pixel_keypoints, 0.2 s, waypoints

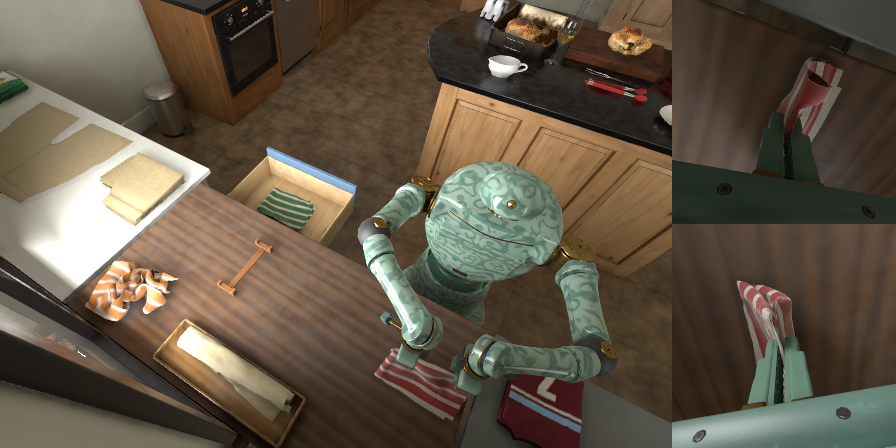R 191 359 963, -2 58 81, 44 -73 53, 4. L 328 421 950, -9 60 79, -41 70 -58, 4. Base. Camera 1920, 2 -58 -81

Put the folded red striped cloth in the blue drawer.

R579664494568693492572677497 L638709472622731480624723474 B500500500
